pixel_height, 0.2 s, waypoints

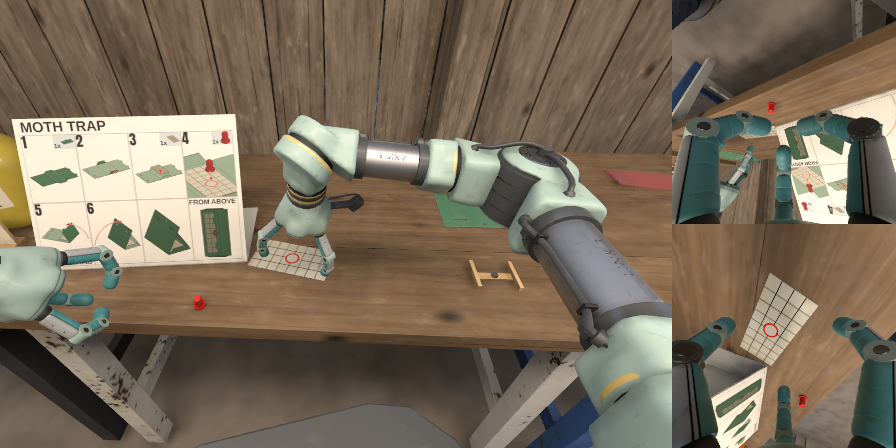R -67 433 450, -14 96 24, -27 20 -94, 119, tips 0 -68 147, 59 34 146, -59 34 147. L -339 393 295, 27 86 42, -96 25 9, 32, tips 0 24 132, 21 -12 132, -20 -12 132. Base. Camera 513, 0 64 77, 100 0 0

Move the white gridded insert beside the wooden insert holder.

R296253042477500487501t500500500i501500501m500500500 L103298120500500500499t500500500i500500500m500500500 B500500500
